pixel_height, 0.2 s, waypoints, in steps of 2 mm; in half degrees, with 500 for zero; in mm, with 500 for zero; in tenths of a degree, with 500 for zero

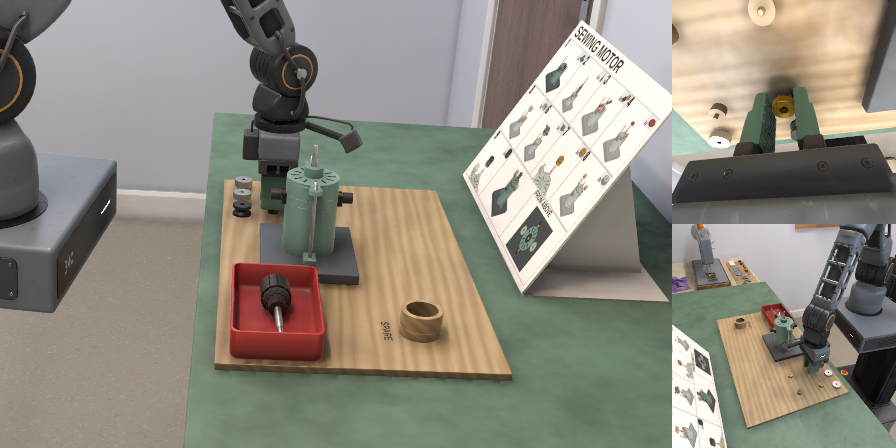R -36 577 1450, 0 100 0, 7 0 -100, 21. Base. Camera 1409, 3 39 92, 100 -8 0

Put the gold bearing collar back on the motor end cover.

R275184426500500500493 B500500500
